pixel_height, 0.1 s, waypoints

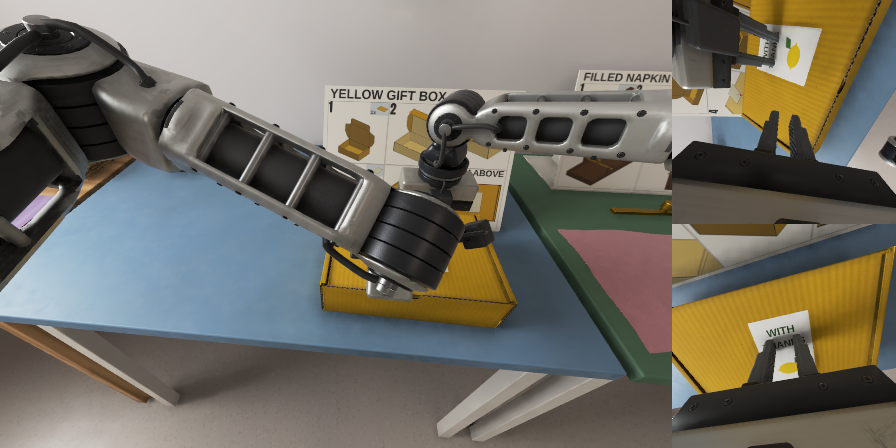R 159 347 351, 0 100 -1, 99 0 -12, 26. L 69 305 268, 7 77 63, -9 63 -77, 16. Base. Head 3 43. Camera 440, 0 68 73, 100 0 0

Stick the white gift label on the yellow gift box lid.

R426231113500500501499 L308227164474499504501 B500500500 E499500
